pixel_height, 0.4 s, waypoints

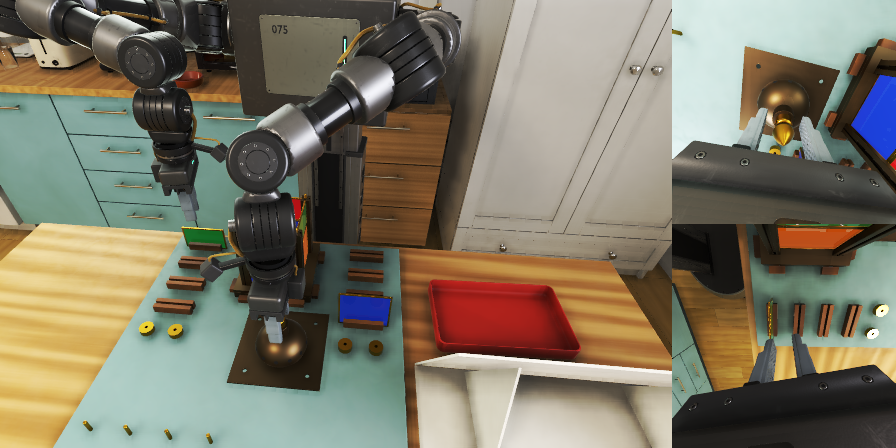R -284 474 629, 0 100 0, 15 0 -99, 23. L -89 529 401, 0 100 0, 9 0 100, 46. Base. Camera 610, 0 63 78, 100 -1 0

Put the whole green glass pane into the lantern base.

R195211118500527500503 L278320081500500500500 B500500500
